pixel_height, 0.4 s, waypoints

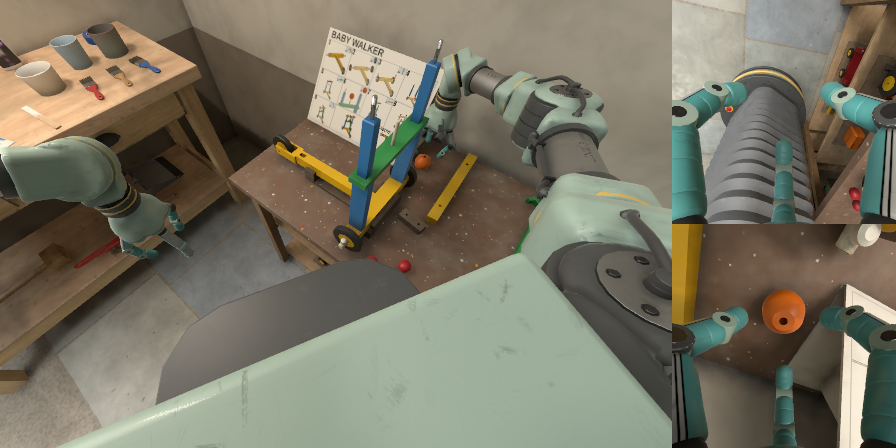R 293 564 619, 1 100 0, -73 0 68, 70, tips 0 -43 147, 37 22 147, -37 22 147. L -359 500 248, 0 100 0, -3 0 100, 70, tips 0 43 147, 37 -21 146, -36 -21 147. Base. Camera 648, 0 86 51, 100 0 0

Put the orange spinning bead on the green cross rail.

R426150071500501501488t500504499i495497500m505497499 L172243148500500500501t500500500i500500500m500500500 B500500500
